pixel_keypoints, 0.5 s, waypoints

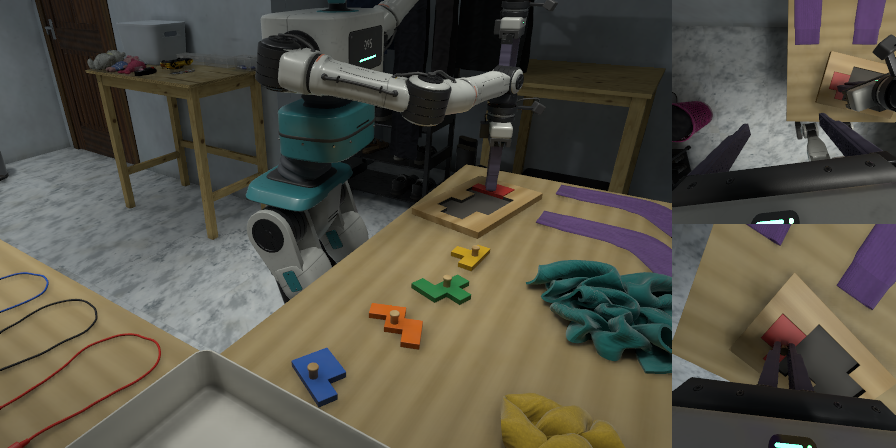R 396 -102 1240, 1 89 45, -21 44 -87, 14. L 463 -387 1327, 2 89 45, -43 41 -80, 128. Base. Camera 504, -1 -89 -45

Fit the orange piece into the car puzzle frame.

R659369499652432503653442495 L674218500 B500500500
